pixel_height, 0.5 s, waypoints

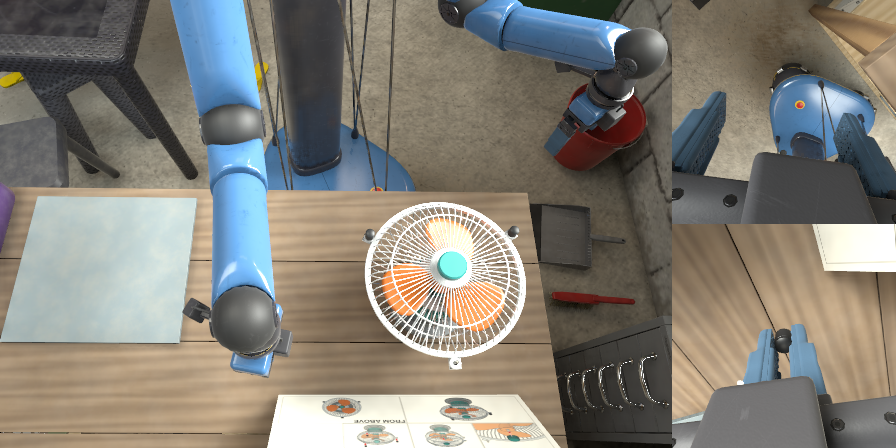R -97 791 116, 0 100 -1, -18 -1 -98, 14. L 473 816 532, 0 100 0, -82 0 -58, 94. Base. Camera 918, 1 92 38, 100 -2 0

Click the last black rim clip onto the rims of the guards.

R340355168501399499486 L571133102 B500500500
